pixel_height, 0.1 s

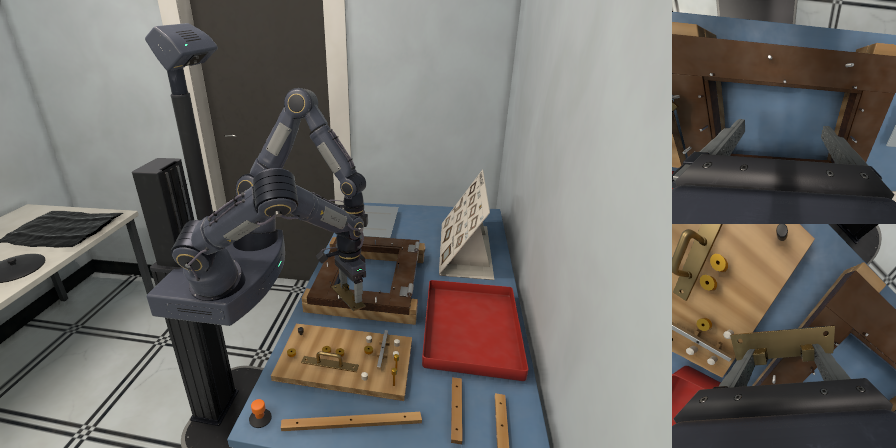R 4 784 1105, 0 100 0, -46 0 89, 80. L 27 754 1342, 0 100 0, 24 0 97, 110. Base. Camera 907, -2 45 89, 100 5 0

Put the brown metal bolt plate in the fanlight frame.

R351288123500481500488 L354243153 B500500500
